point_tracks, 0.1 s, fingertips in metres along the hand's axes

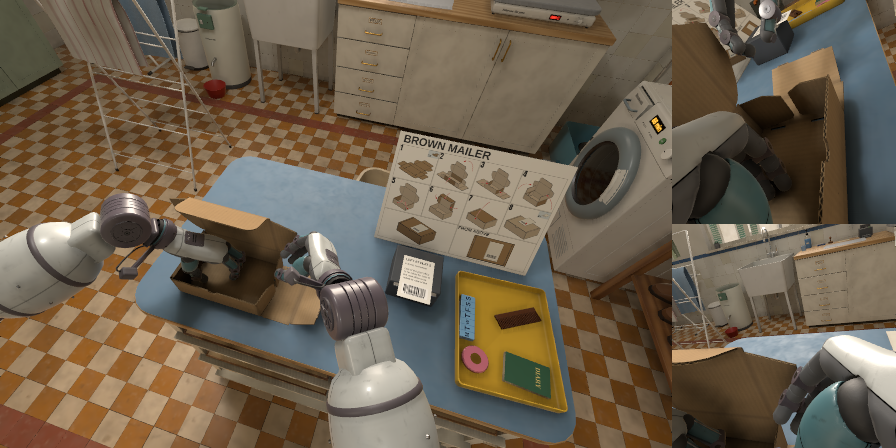R -109 87 676, -70 27 67, 29 -74 60, 24, tips 21 35 153, 30 80 154, 6 81 154. L -297 127 780, -4 62 79, -97 16 -18, 50, tips 21 -22 153, 30 -93 155, 6 -93 154. Base. Camera 730, 5 -61 -79
0: (321.6, 251.2, 0.596)
1: (280.9, 271.4, 0.662)
2: (288.8, 254.6, 0.689)
3 thumb: (0.021, 0.035, 0.153)
4 index: (0.030, 0.080, 0.154)
5 middle: (0.006, 0.081, 0.154)
10: (203.2, 247.2, 0.685)
11: (202.5, 276.3, 0.774)
12: (231.4, 271.1, 0.786)
13 thumb: (0.021, -0.022, 0.153)
14 index: (0.030, -0.093, 0.155)
15 middle: (0.006, -0.093, 0.154)
base: (0.000, 0.000, 0.000)

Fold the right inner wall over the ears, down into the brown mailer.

0: (321.5, 234.1, 0.619)
1: (282.2, 255.2, 0.685)
2: (289.7, 239.7, 0.712)
3 thumb: (0.021, 0.036, 0.153)
10: (204.7, 250.1, 0.696)
11: (204.0, 278.3, 0.784)
12: (232.1, 273.2, 0.796)
13 thumb: (0.021, -0.024, 0.153)
14 index: (0.029, -0.095, 0.155)
